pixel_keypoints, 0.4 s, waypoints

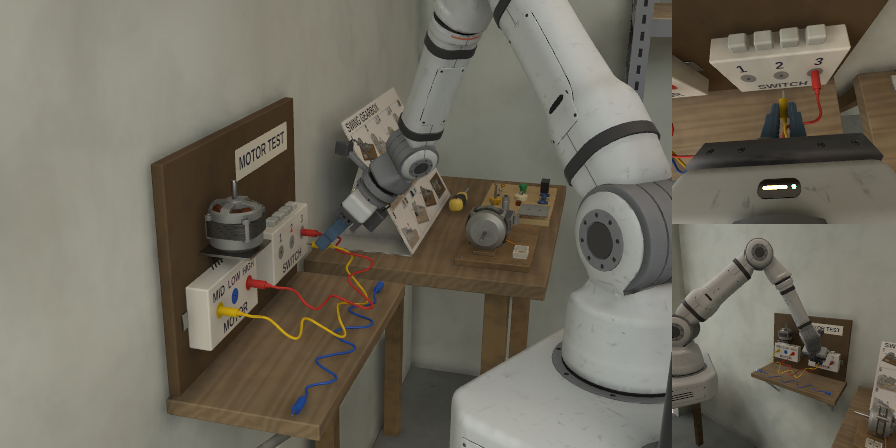R -18 28 1438, -63 64 44, 31 -31 90, 12. Base. Camera 619, -1 -94 -33

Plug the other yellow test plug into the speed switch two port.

R527455502481525506484519498
